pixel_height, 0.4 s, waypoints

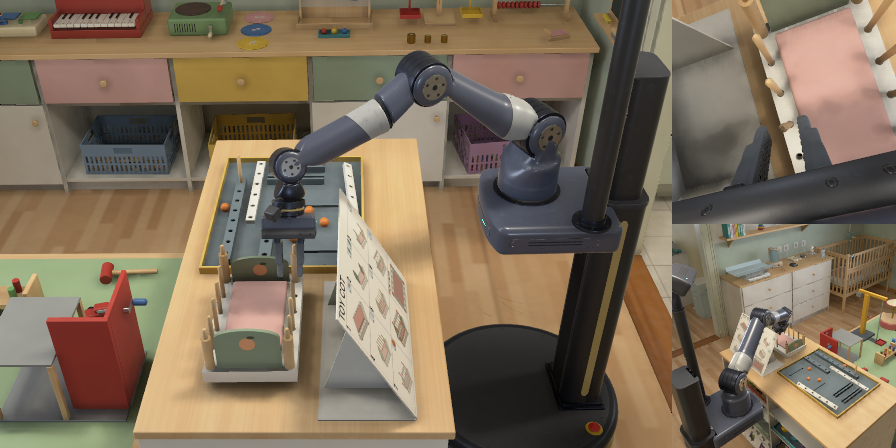R -119 1040 1293, -1 91 -42, -100 1 3, 30. Base. Camera 1196, -1 58 81, 100 2 0

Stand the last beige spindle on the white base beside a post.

R270218181500554500500 B500500500
